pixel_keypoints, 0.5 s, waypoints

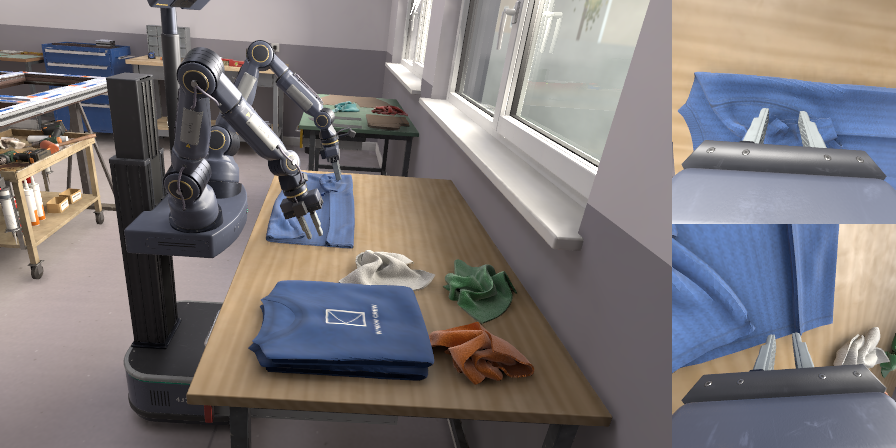R -63 26 1349, 35 86 38, 93 -28 -23, 24. L 9 -191 1798, 23 89 40, -1 41 -91, 43. Base. Camera 1421, 7 -91 -41

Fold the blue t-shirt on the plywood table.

R464439490465497496481496489 L502386498503434502503427496
